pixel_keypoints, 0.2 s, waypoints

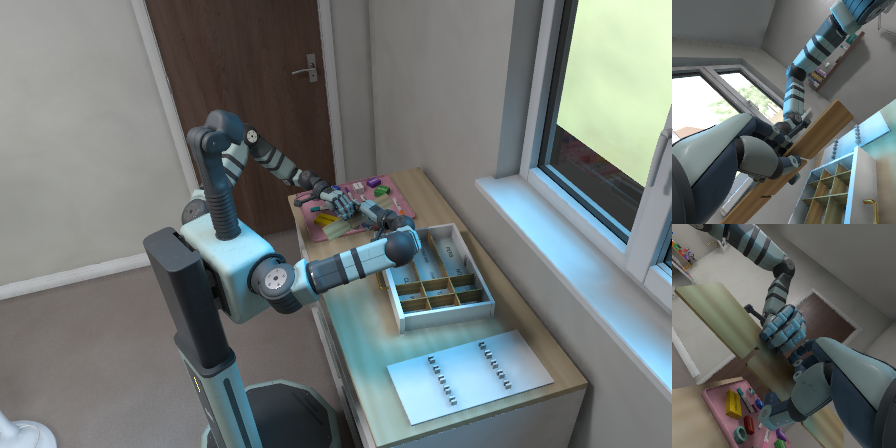R 72 -22 1737, -39 26 88, -52 -85 2, 30, tips 14 10 92, 13 68 91, 5 37 54, -8 36 48. L 27 -20 1709, 52 85 -4, -39 28 88, 6, tips 13 -29 105, 18 -48 106, 4 -49 106, -10 -49 102. Base. Camera 2025, -9 -79 -60

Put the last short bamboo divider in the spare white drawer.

R538472500524495500518481500t500504499i500495499m500500500r500500500 L488442500506491498508488502t500495500i500506500m500505500r500505500 B500500500
